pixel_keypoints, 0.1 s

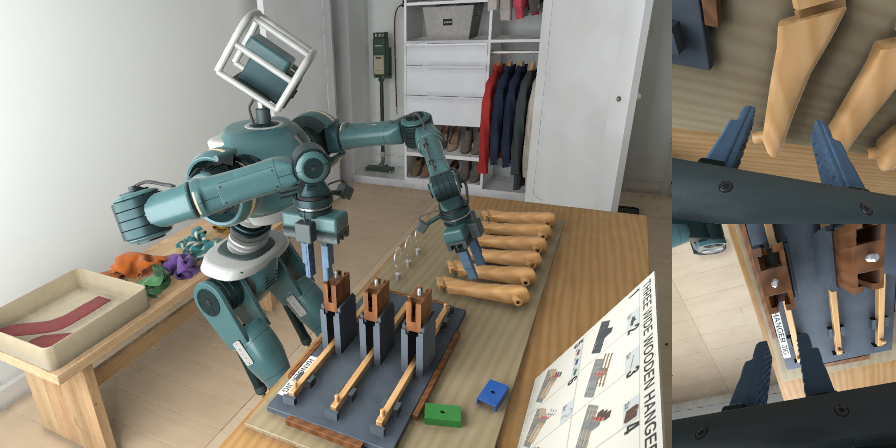R -31 88 969, 6 92 39, 88 14 -45, 26. L 325 100 1213, 40 89 24, 47 -42 77, 54. Base. Camera 678, -6 -92 -40

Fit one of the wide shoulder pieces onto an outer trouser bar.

R478480500 L620496501642553501634576500
